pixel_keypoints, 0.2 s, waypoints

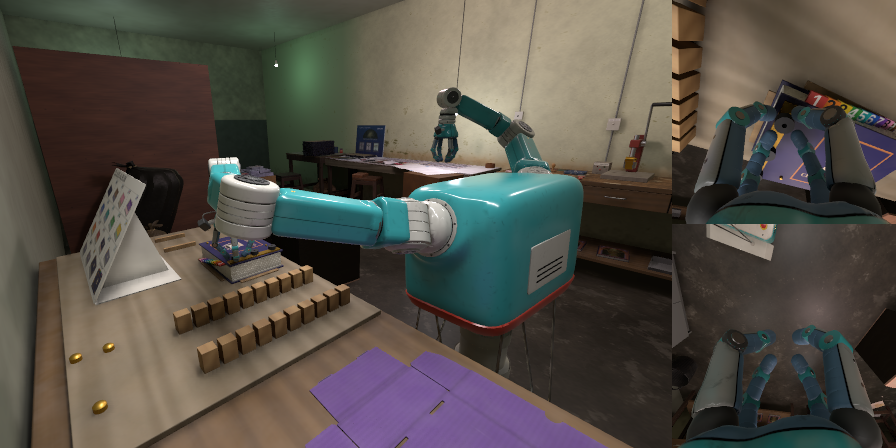R 406 -245 1210, 2 95 30, -15 -30 94, 28, tips 0 -21 123, 21 0 123, 0 21 124, -21 0 123. L -262 78 840, 2 95 31, -94 13 -32, 26, tips 0 20 123, 20 0 123, 0 -20 123, -20 0 123. Base. Camera 410, -1 -95 -30

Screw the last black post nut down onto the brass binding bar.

R609352501610403496603401505t500500500i500500500m500499500r500500500 L394477500393546493405540507t500499500i500500500m500500500r500500500 B499500500
